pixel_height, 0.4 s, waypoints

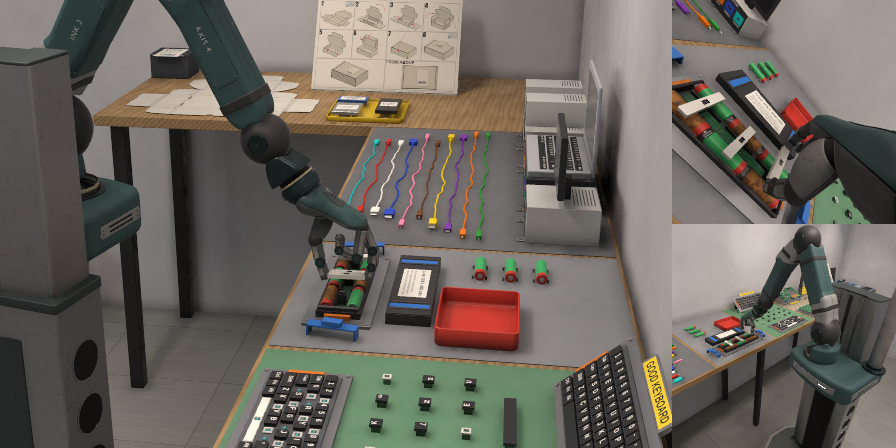R 8 622 1470, 0 99 -11, 99 -1 -14, 30, tips 15 20 124, 15 86 124, 6 45 63. Base. Camera 681, 0 35 94, 100 0 0

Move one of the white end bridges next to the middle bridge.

R345270045500490500489t501518496i503471498m500500499 B500500500
